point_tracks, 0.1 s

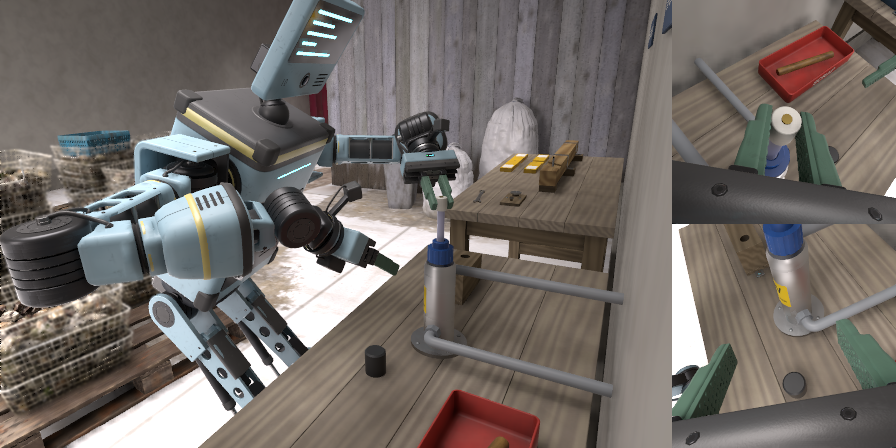R 64 67 804, 62 37 69, 68 18 -71, 85. L 208 -43 887, 12 79 -60, -99 8 -9, 21. Base. Camera 566, -5 -95 -31
0: (328.5, 237.0, 0.722)
1: (350.2, 253.7, 0.842)
2: (393.4, 267.7, 0.767)
10: (425.6, 158.2, 0.959)
11: (429.9, 201.9, 0.885)
12: (450.3, 200.2, 0.889)
base: (0.000, 0.000, 0.000)

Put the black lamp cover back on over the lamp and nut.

0: (316.6, 267.0, 0.714)
1: (337.3, 279.3, 0.836)
2: (381.6, 294.8, 0.765)
10: (425.4, 176.1, 0.971)
11: (431.0, 220.6, 0.898)
12: (448.4, 219.1, 0.901)
